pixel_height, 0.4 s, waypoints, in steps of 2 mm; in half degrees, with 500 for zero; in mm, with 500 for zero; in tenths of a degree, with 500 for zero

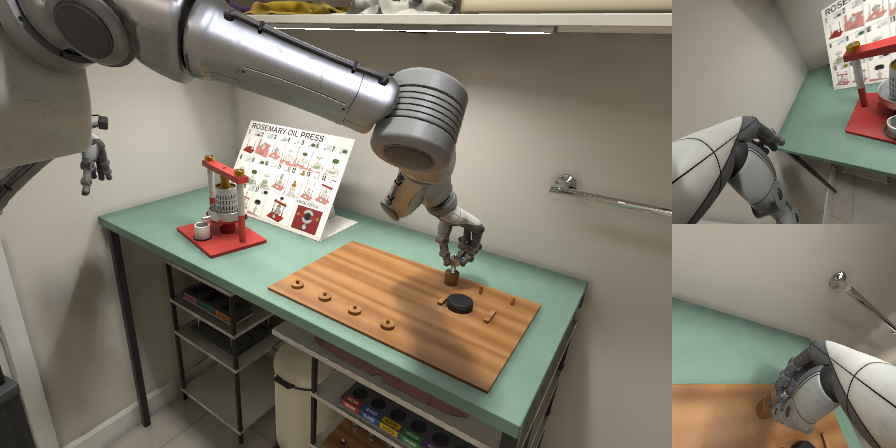R 283 449 893, 0 100 0, 95 0 32, 19, tips 16 34 134, 25 69 136, 7 68 135, -11 44 67. L -569 338 1029, 0 100 0, 17 0 -99, 104, tips 9 10 133, 25 -112 135, 6 -113 135, -11 -113 131. Base. Camera 1370, 1 38 92, 100 -3 0

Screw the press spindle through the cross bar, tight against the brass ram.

R455250470500499500485t502521493i499488496m500489496r500501496 L096181516 B500501500
